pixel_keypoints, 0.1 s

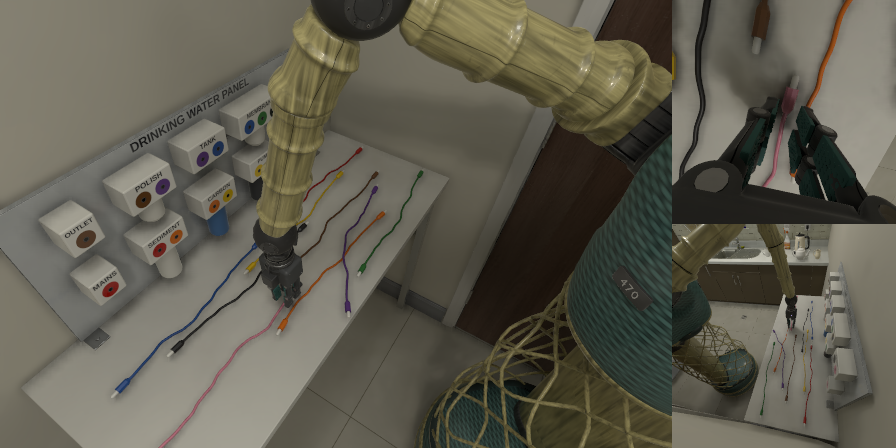R -119 164 981, 0 64 77, 83 43 -36, 24. Base. Camera 867, 4 -69 -72

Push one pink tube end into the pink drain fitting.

R445562512443597511457610511 B500500500
